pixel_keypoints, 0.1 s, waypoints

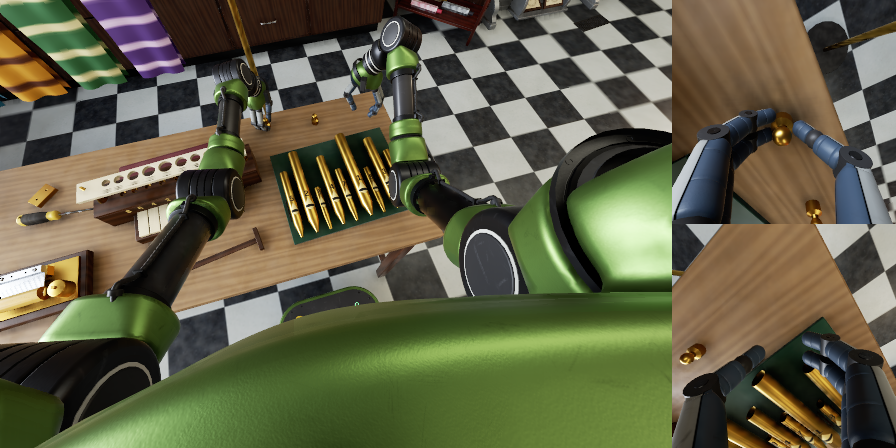R 86 -371 821, 0 38 93, 96 27 -11, 39, tips 0 -29 145, 12 27 147, -12 27 147. L -239 -350 883, 0 37 93, 29 -89 35, 18, tips 0 18 145, 12 -17 146, -12 -17 146. Base. Head -16 68. Camera 711, 0 -37 -93

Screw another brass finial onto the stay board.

R530275500518324500534328501t500500500i500501500m500501500 L420302500431343496429350503t500488496i500509497m500509497 B500500500
